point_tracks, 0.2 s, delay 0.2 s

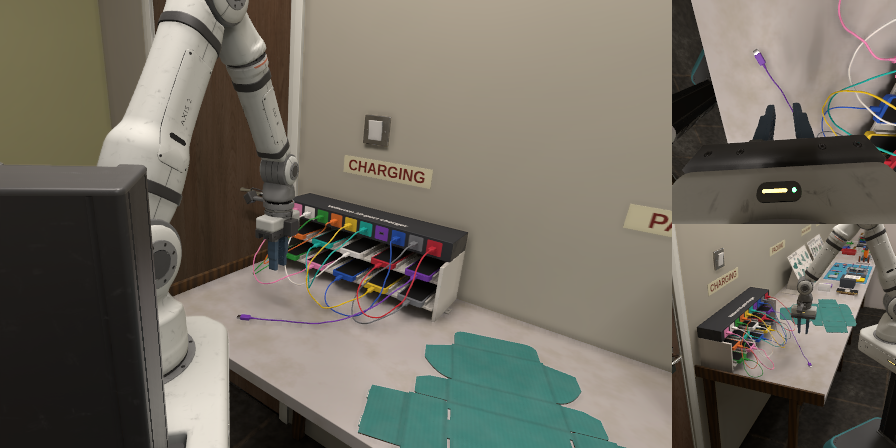R -138 91 937, -6 95 31, 46 -24 85, 24. Base. Camera 537, 7 -95 -31
0: (277.7, 213.0, 0.900)
1: (271.3, 264.5, 0.918)
2: (282.1, 258.4, 0.956)
base: (0.000, 0.000, 0.000)

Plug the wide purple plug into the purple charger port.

0: (245.5, 243.1, 0.908)
1: (242.7, 294.1, 0.925)
2: (248.4, 285.6, 0.967)
